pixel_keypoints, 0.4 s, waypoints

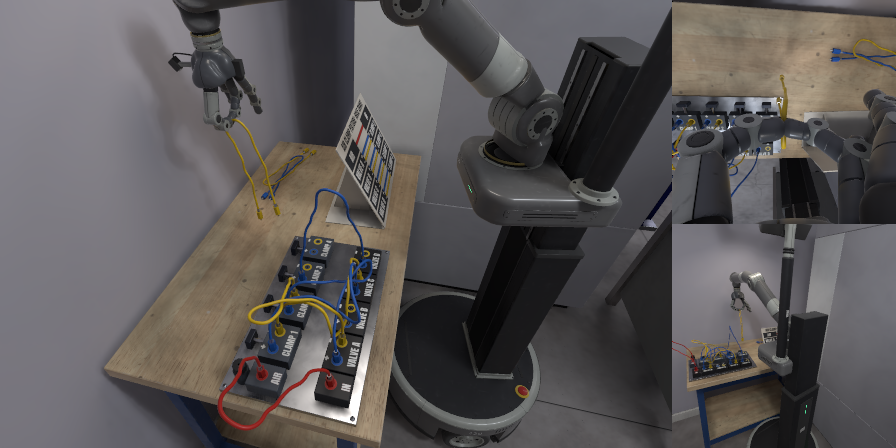R -252 -238 852, 4 71 71, 25 -69 68, 0, tips 0 -11 157, 30 95 176, 0 7 159, -30 94 176. Base. Camera 747, -2 -76 -65

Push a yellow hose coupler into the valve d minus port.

R381275500t500516490i500500500m500474482r500501500 B500500500
